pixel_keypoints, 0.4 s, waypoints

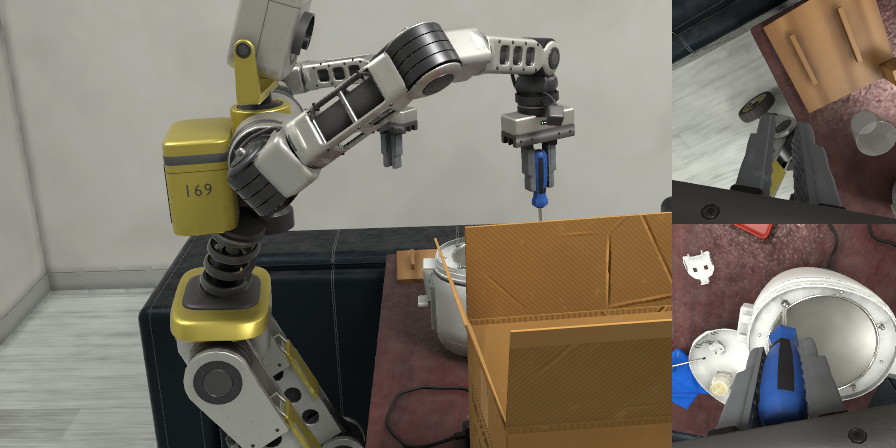R 339 -71 1616, 10 93 34, -93 21 -30, 24. L 121 -134 2088, 6 94 33, 71 19 -67, 15. Base. Camera 817, -7 -94 -33

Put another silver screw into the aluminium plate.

R707335501710440494698439507 L553324500 B500500500
